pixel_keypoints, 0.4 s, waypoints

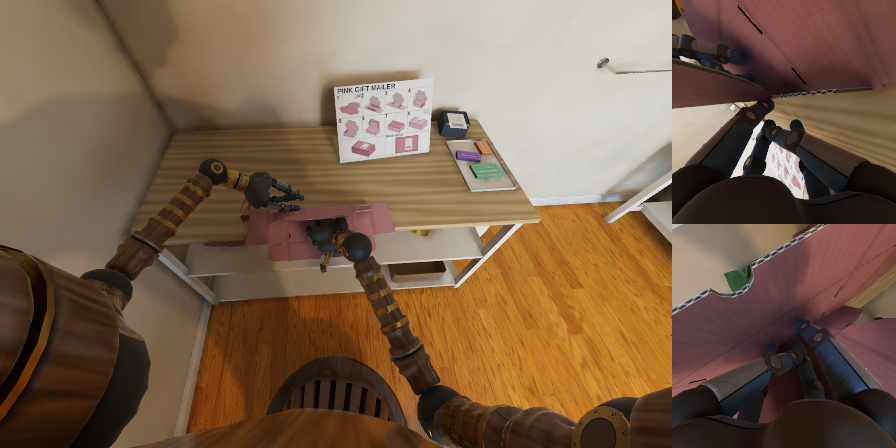R -63 12 952, -42 -18 89, -35 -87 -35, 0, tips 0 26 162, 30 5 189, -1 35 190, -31 4 189. L -162 -82 972, 76 28 58, -63 52 58, 0, tips 0 -26 162, 26 -8 188, -1 -35 190, -32 -4 190. Base. Head 8 55. Camera 1608, 0 -57 -82

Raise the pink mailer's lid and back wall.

R496514508484509507482502508t500502499i502497501m500496499r487476501 L424434519451455517454450518t500499499i510508503m500502500r501500499 B500500500 E501500
